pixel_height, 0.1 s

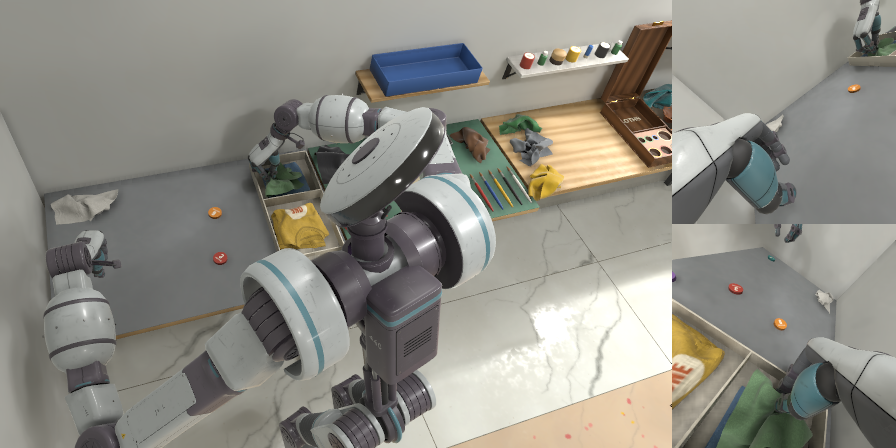R -75 1475 1348, 18 98 7, -93 19 -32, 0, tips 21 49 154, 29 65 156, 4 59 154. L -507 1390 894, -1 100 7, 21 8 -97, 31, tips 21 -33 153, 30 -84 154, 6 -84 154. Base. Camera 1531, 8 78 61, 99 -10 0

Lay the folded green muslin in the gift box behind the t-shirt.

R267174054500500499500t504536485i499476489m503491495 L100263141500500500500t500501500i500500500m500500500 B500500500
